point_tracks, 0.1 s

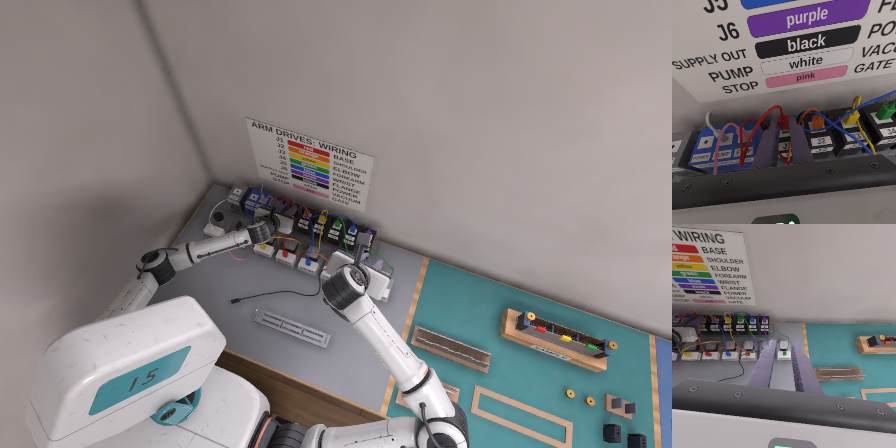R 88 94 921, 29 -9 95, 87 44 -23, 27. L -166 -60 1366, 27 -34 90, 93 33 -15, 17. Base. Camera 1274, 3 -51 -86
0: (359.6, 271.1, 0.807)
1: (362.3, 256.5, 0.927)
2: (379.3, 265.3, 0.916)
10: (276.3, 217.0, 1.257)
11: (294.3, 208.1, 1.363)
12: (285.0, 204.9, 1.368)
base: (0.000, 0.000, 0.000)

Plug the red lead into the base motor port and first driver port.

10: (276.5, 217.9, 1.262)
11: (292.3, 208.2, 1.369)
12: (287.3, 206.5, 1.372)
